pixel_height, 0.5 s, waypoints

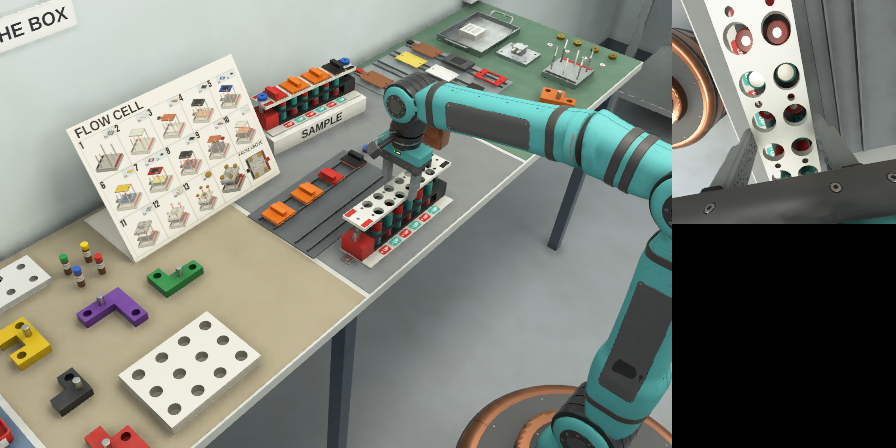R 167 927 1124, 0 100 0, -74 0 67, 59. Camera 1030, 2 68 73, 100 -3 0

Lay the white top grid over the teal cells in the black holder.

R398189094500500500491
